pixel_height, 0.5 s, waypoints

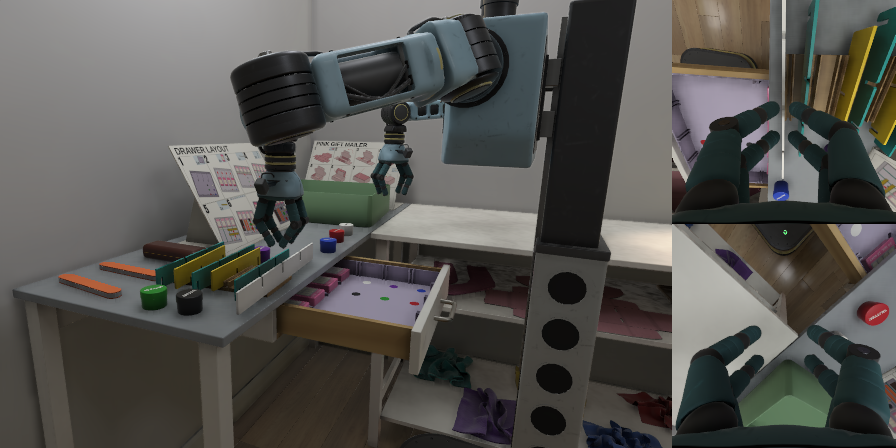R 169 164 1239, 0 100 0, -92 0 -38, 46, tips 19 -31 131, 19 32 131, -19 31 131, -19 -31 131. L -104 207 808, 0 100 0, -95 0 31, 9, tips 19 13 131, 19 -12 131, -19 -12 131, -19 12 131. Base. Camera 384, 0 21 98, 100 -2 0

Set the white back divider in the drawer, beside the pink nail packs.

R391189220t500500500i500500500m500500500r500500500 L281260130500500501499t500498500i500502500m500502500r500498500 B500500500
